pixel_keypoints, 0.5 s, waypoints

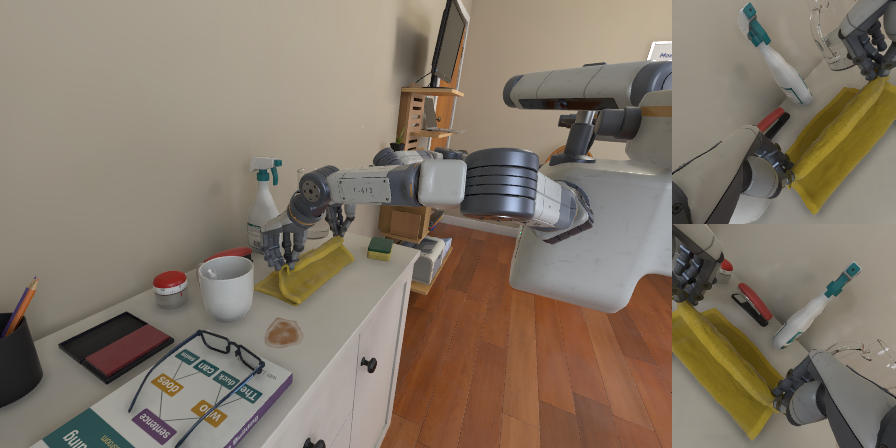R 5 20 858, -10 93 35, -96 -19 23, 0, tips 14 37 124, 21 50 126, 3 50 125, -13 47 122, -28 49 109. L -100 81 679, -7 92 37, 71 31 -63, 0, tips 15 -40 124, 21 -54 126, 3 -52 126, -13 -47 122, -28 -50 110. Camera 396, 5 -94 -34

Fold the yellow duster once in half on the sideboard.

R496469533495532532488530531t505535482i497478489m502492495r500500500l500500500 L443507542446583541440578540t504466482i498522490m501510495r500499500l500500500
